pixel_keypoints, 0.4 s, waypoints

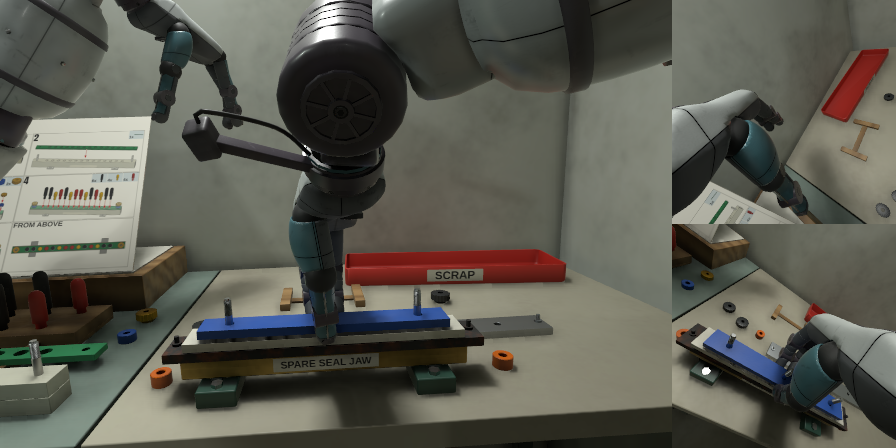R -12 96 421, 4 98 20, -5 -20 98, 26, tips 21 34 152, 33 80 154, 8 81 153. L -219 -176 639, 3 98 17, -53 16 -83, 119, tips 21 13 152, 30 -130 154, 6 -130 154. Base. Camera 242, -3 -98 -17

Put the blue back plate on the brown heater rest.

R481418486487597505486582471t503522494i499488497m500491497 L357218500 B500500500
